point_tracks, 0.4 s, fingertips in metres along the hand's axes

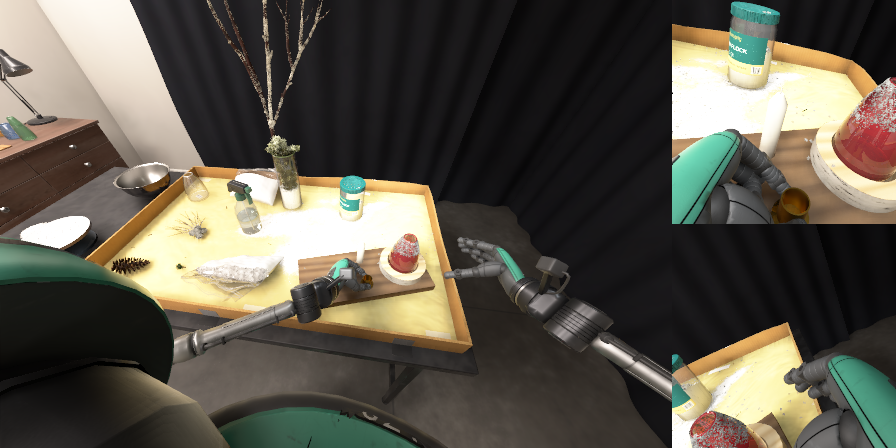R 292 81 540, -70 -1 72, 58 -59 56, 96, tips 15 -13 123, 21 105 124, 4 106 125, -13 107 122, -28 105 102. L 81 156 625, 75 41 53, 13 69 -71, 11, tips 16 -27 124, 15 -62 125, 6 -45 62, -10 -43 55, -22 -42 51. Base. Head 20 44. Camera 592, 0 -72 -70
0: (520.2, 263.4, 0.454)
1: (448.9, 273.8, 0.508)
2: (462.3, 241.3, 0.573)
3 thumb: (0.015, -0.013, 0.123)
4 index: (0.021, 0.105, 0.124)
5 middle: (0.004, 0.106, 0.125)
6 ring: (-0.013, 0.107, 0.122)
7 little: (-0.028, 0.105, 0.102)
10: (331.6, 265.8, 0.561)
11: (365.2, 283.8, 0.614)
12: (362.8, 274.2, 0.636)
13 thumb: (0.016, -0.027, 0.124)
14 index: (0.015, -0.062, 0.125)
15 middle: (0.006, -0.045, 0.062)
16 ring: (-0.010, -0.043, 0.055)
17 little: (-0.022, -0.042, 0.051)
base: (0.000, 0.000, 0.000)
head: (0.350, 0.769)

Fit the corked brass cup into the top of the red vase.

0: (520.2, 263.3, 0.455)
1: (448.9, 273.8, 0.508)
2: (462.3, 241.3, 0.573)
3 thumb: (0.016, -0.012, 0.124)
4 index: (0.021, 0.106, 0.124)
10: (334.7, 249.0, 0.530)
11: (369.5, 268.5, 0.585)
12: (368.0, 262.3, 0.599)
13 thumb: (0.020, -0.061, 0.109)
14 index: (0.022, -0.029, 0.109)
